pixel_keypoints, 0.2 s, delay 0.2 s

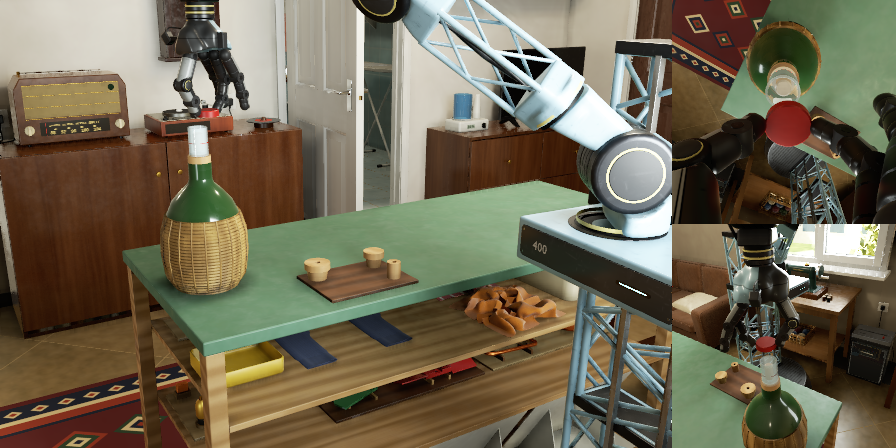R -279 -253 1497, 0 96 30, 53 -25 81, 44, tips 0 -30 176, 30 95 176, 0 37 178, -30 95 176. Base. Camera 612, -1 -95 -30

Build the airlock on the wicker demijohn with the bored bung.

R364242502359330506374326498t500512497i500500500m500482496r500499499 B500500500
